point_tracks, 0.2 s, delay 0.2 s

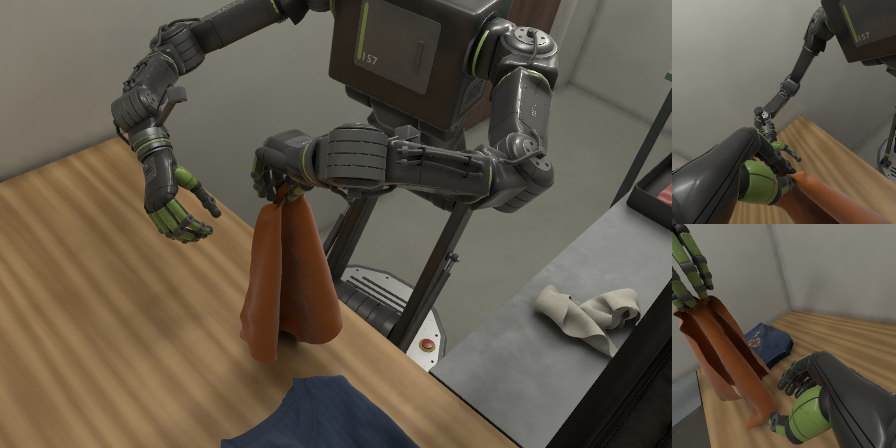R -209 -6 1107, 70 63 34, -22 65 -73, 30, tips 15 24 125, 21 69 125, 4 69 125, -12 70 121, -28 72 109. L -67 -49 953, -24 56 79, 53 76 -38, 0, tips 15 -39 125, 22 -50 126, 7 -50 126, -13 -47 122, -28 -49 109. Base. Camera 964, 11 -73 -67
0: (149.5, 171.6, 1.066)
1: (212.8, 209.7, 1.126)
2: (201.9, 229.3, 1.089)
3: (0.015, 0.024, 0.125)
4: (0.021, 0.069, 0.125)
5: (0.004, 0.069, 0.125)
6: (-0.012, 0.070, 0.121)
7: (-0.028, 0.072, 0.109)
10: (305.2, 131.6, 0.858)
11: (291.0, 193.8, 0.949)
12: (283.9, 183.3, 0.956)
13: (0.015, -0.039, 0.125)
14: (0.022, -0.050, 0.126)
15: (0.007, -0.050, 0.126)
16: (-0.013, -0.047, 0.122)
17: (-0.028, -0.049, 0.109)
base: (0.000, 0.000, 0.000)

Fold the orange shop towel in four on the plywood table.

0: (145.0, 182.7, 1.029)
1: (212.1, 213.9, 1.098)
2: (205.9, 234.9, 1.061)
3: (0.015, 0.024, 0.124)
5: (0.004, 0.068, 0.125)
10: (305.2, 131.5, 0.858)
11: (291.0, 193.8, 0.949)
12: (283.9, 183.3, 0.956)
13: (0.020, -0.076, 0.106)
14: (0.019, -0.030, 0.116)
15: (0.005, -0.039, 0.120)
